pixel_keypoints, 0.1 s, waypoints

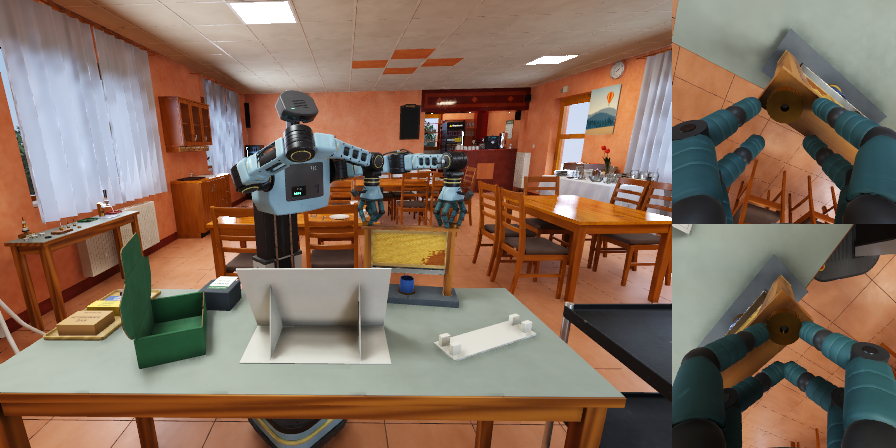R 134 -15 1244, 1 97 24, -56 -19 80, 20, tips 18 -18 130, 19 18 131, -19 5 126, -19 -5 126. L 416 -6 1193, 2 97 25, -89 13 -43, 40, tips 18 30 131, 19 -26 131, -19 -25 130, -19 25 130. Base. Camera 590, -2 -97 -24

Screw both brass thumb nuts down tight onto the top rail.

R534446500535494505532492496t501525488i498463477m500479486r500521486 L614448500607498502617495498t500499500i500501500m500499500r500501501 B499500500
